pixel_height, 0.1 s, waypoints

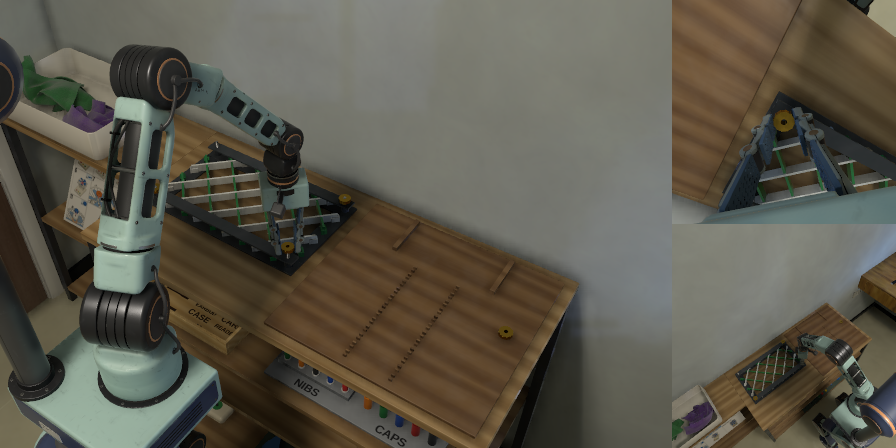R -108 1072 1113, 0 100 0, -98 0 -19, 28. Base. Camera 1147, 0 67 74, 100 0 0

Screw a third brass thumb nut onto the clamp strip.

R286244070500500500472 B500499500
